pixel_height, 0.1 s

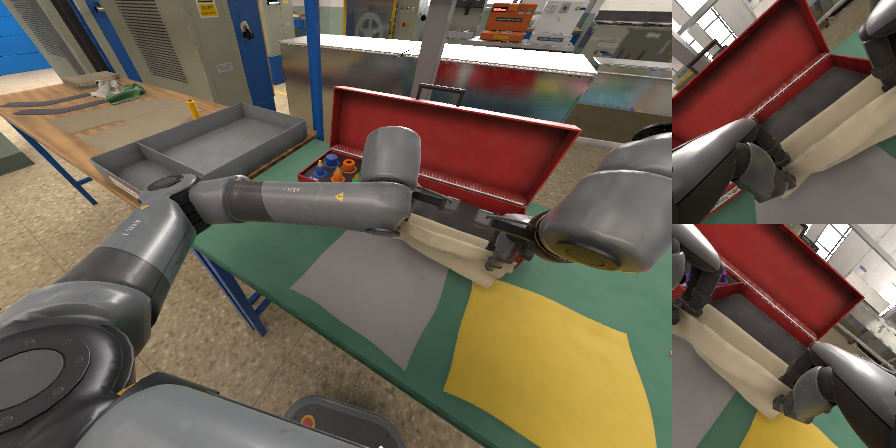R 289 343 241, -1 100 0, 51 1 86, 0, tips 16 37 124, 24 52 125, 6 53 125, -14 43 56. L 138 348 345, 0 100 -1, -50 -1 -87, 0, tips 17 -35 124, 24 -51 125, 6 -50 125, -14 -43 57. Base. Head 14 46. Camera 418, 0 72 70, 100 0 0

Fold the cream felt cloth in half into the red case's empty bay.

R491259075t502518493i499490496m500493496r500500500 L398221070t502483494i499508496m500509495r500500500 B500500500
